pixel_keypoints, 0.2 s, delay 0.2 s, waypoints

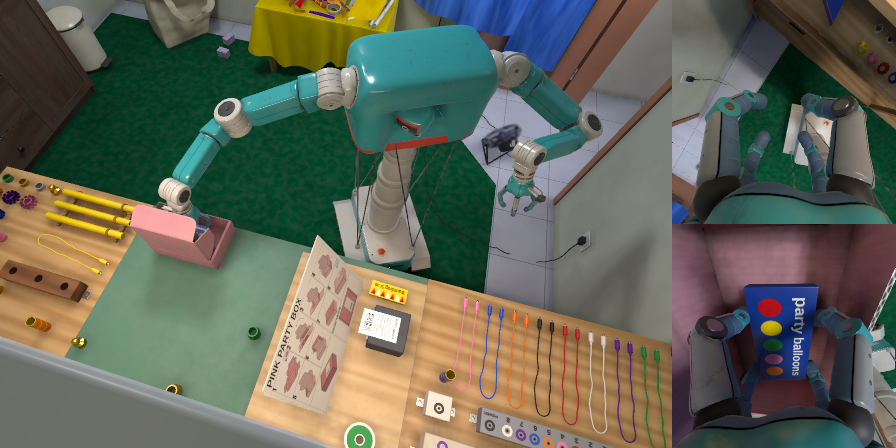R -487 24 1334, -4 56 83, 87 -39 30, 81, tips 0 -50 124, 44 0 123, 0 45 123, -48 0 123. L 588 -59 1281, 14 68 72, -43 70 -57, 54, tips 0 34 123, 33 0 123, 0 -33 123, -34 0 124. Base. Camera 1253, 1 -47 -88

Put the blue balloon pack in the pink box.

R352487525349524525373509521t499505500i494499499m498493500r509499500 L684430500675481502679463498t500500500i501500500m500500500r499500500 B500500500
